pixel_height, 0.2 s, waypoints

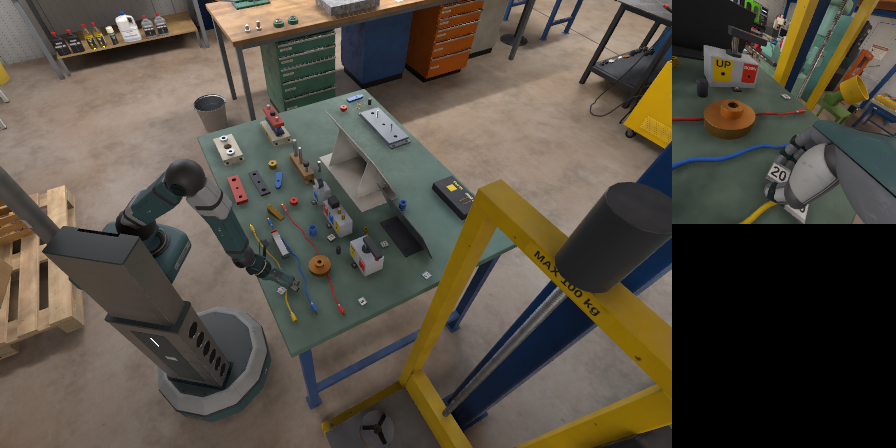R -176 1206 704, 17 95 27, 85 0 -52, 25, tips 15 25 125, 21 66 126, 4 65 126. Base. Camera 1226, 0 77 63, 100 0 0

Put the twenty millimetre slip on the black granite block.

R290282020500500500483t502521493i499488496m500495497 B500500500
